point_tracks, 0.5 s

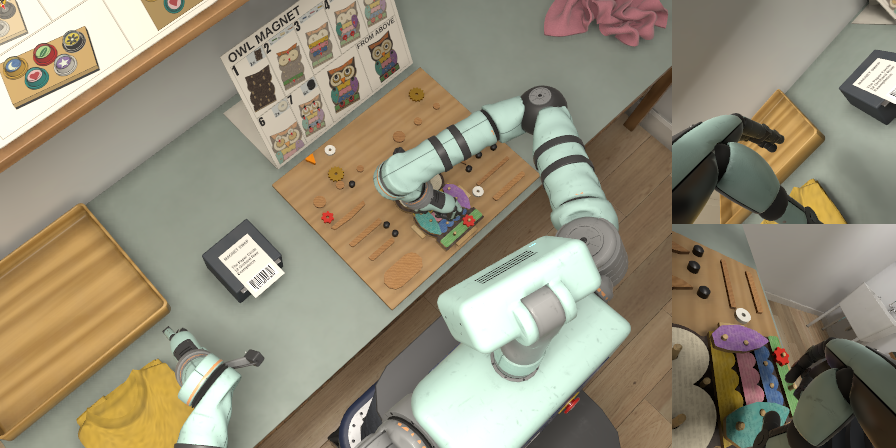R 209 -19 1500, -2 37 93, 99 15 -4, 22, tips 14 15 91, 13 63 92, 6 36 63. L -235 221 1201, -1 38 92, 67 69 -27, 81, tips 13 10 103, 18 -89 104, 3 -90 105. Base. Camera 1431, 2 -38 -93
0: (444.3, 190.1, 1.388)
1: (424.9, 212.4, 1.500)
2: (444.7, 215.5, 1.499)
3: (0.014, 0.015, 0.091)
4: (0.013, 0.063, 0.092)
5: (0.006, 0.036, 0.063)
10: (181.3, 338.3, 1.090)
11: (213.3, 377.4, 1.188)
12: (176.1, 333.0, 1.215)
13: (0.013, 0.010, 0.103)
14: (0.018, -0.089, 0.104)
15: (0.003, -0.090, 0.105)
base: (0.000, 0.000, 0.000)

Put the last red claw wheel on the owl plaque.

0: (383.3, 187.2, 1.388)
1: (366.5, 213.4, 1.496)
2: (385.8, 209.7, 1.502)
10: (181.0, 338.7, 1.090)
11: (213.1, 377.6, 1.188)
12: (175.9, 333.2, 1.215)
